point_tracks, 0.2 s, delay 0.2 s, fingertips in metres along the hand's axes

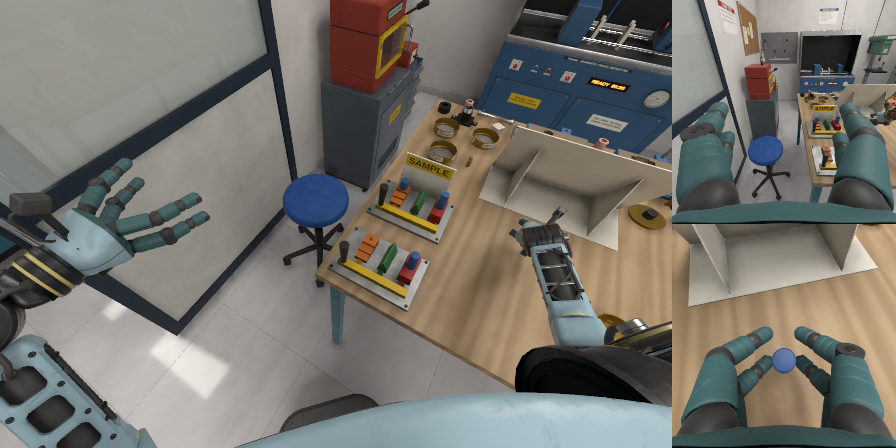R 560 36 803, 50 0 86, 71 57 -41, 21, tips 19 -19 131, 19 19 131, -19 20 131, -19 -20 131. L -249 -45 402, 48 -67 57, 88 41 -26, 112, tips 19 66 131, 19 -66 131, -19 -66 131, -19 66 131. Base. Camera 749, 0 -59 -81
0: (536.4, 237.4, 0.700)
1: (524.4, 231.3, 0.812)
2: (538.9, 239.8, 0.795)
3 thumb: (0.019, -0.019, 0.131)
4 index: (0.019, 0.019, 0.131)
5 middle: (-0.019, 0.020, 0.131)
6 ring: (-0.019, -0.020, 0.131)
10: (75.1, 252.3, 0.333)
11: (194.3, 209.3, 0.384)
12: (128.4, 174.5, 0.419)
13 thumb: (0.019, 0.066, 0.131)
14 index: (0.019, -0.066, 0.131)
15 middle: (-0.019, -0.066, 0.131)
16 ring: (-0.019, 0.066, 0.131)
base: (0.000, 0.000, 0.000)

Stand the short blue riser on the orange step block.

0: (504.0, 235.8, 0.679)
1: (488.2, 227.0, 0.796)
2: (503.6, 233.2, 0.783)
4 index: (0.019, 0.018, 0.132)
5 middle: (-0.019, 0.015, 0.129)
6 ring: (-0.019, -0.014, 0.129)
10: (74.5, 252.6, 0.333)
11: (193.9, 209.7, 0.384)
12: (128.0, 174.8, 0.418)
